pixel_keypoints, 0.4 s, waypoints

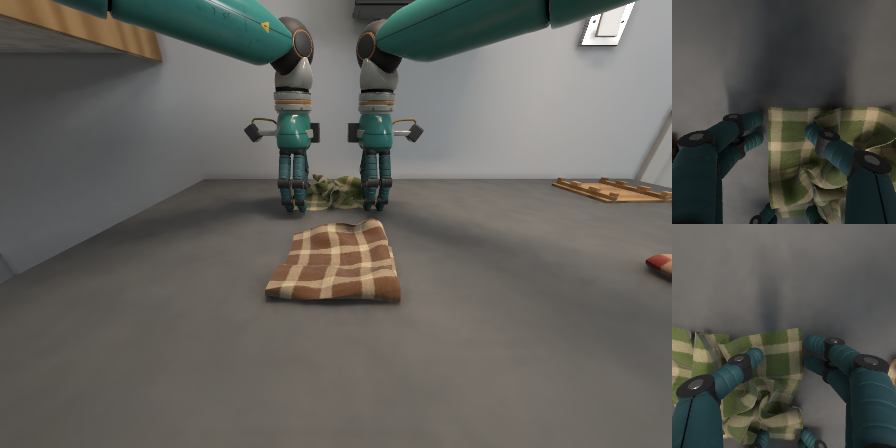R 66 -52 462, -1 91 41, 11 41 -90, 42, tips 0 -30 146, 12 29 147, -12 29 146. L -70 -49 455, 0 91 41, 6 -41 91, 42, tips 0 30 146, 12 -29 146, -12 -29 146. Base. Head 0 25. Camera 344, 0 -91 -42

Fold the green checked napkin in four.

R537362506529454498536468514t500506499i500495498m500497499 L458362509466455502459469515t500496499i500503500m500502500
